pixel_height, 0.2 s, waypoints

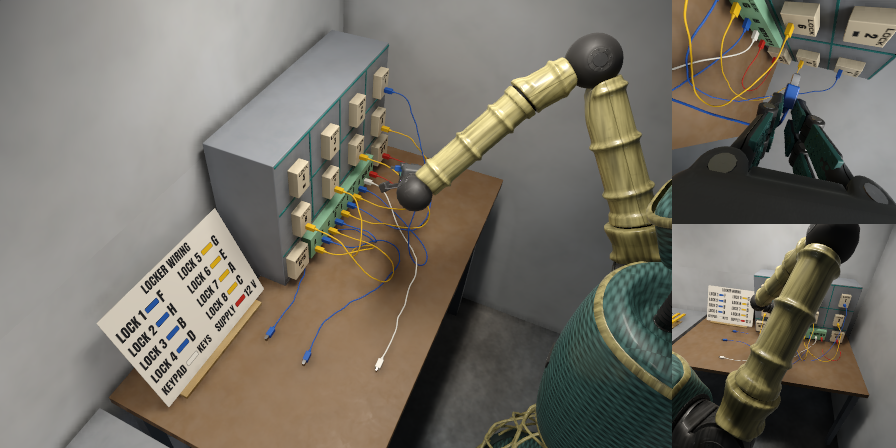R 206 959 1173, 7 43 90, 10 -90 42, 14. Base. Camera 1265, 0 71 71, 100 0 0

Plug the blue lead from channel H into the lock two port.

R407156323516510495486 B500500500
